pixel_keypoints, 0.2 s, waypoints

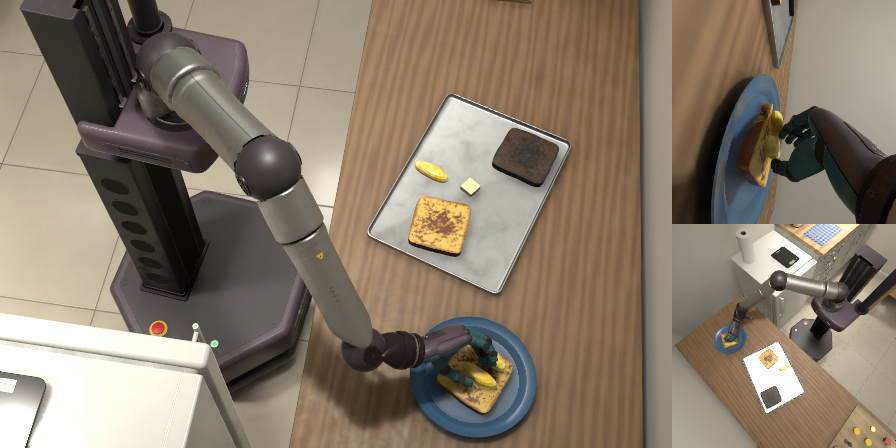R 249 262 1550, 67 67 33, 62 -74 24, 33, tips 15 23 125, 21 71 126, 4 71 125, -13 71 122, -28 73 110. Base. Camera 2355, -2 -48 -88

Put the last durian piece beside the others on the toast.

R591623492624706490643667491t500499500i500500500m500501500r500501500l500500500 B500500500
